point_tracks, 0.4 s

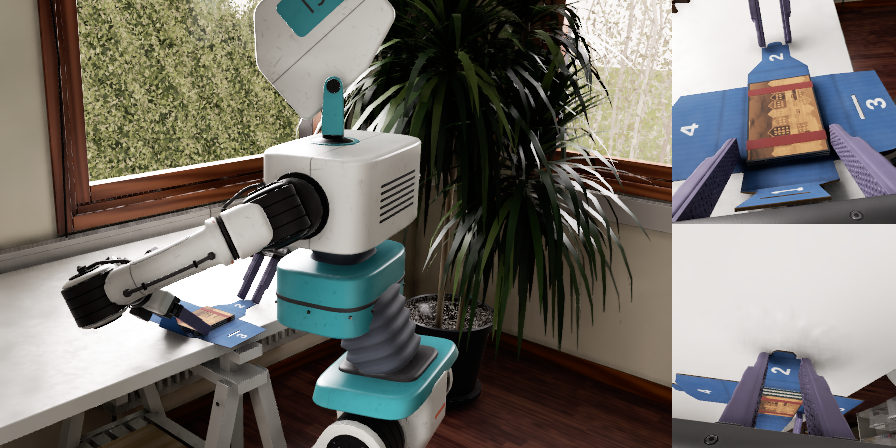R -215 179 1816, -39 87 -31, 82 17 -54, 35. L -338 222 1649, 41 47 78, 82 18 -54, 104. Base. Camera 695, 2 -96 -28
0: (268.7, 252.7, 1.854)
1: (240.2, 292.6, 1.831)
2: (257.0, 297.6, 1.801)
10: (153.4, 301.0, 1.556)
11: (205.5, 328.4, 1.616)
12: (166.4, 314.8, 1.683)
base: (0.000, 0.000, 0.000)

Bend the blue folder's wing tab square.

0: (267.4, 252.3, 1.850)
1: (242.2, 293.7, 1.826)
2: (254.1, 297.3, 1.805)
10: (154.0, 304.5, 1.557)
11: (205.6, 332.8, 1.616)
12: (166.6, 319.1, 1.683)
